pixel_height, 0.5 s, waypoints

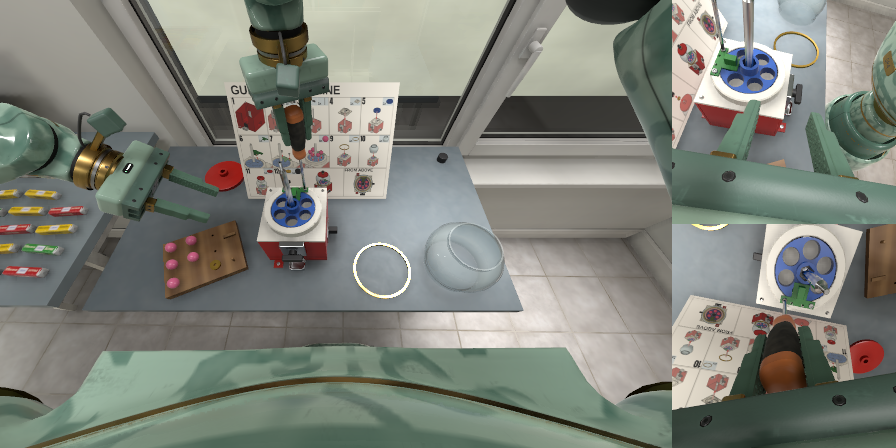R -71 264 340, -1 100 0, -91 -1 -42, 29. L -228 321 230, 80 60 -1, -1 0 -100, 46. Base. Head 0 60. Camera 556, 0 86 50, 100 0 0

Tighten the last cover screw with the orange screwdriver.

R295134292500523500490 L205202236 B500500500
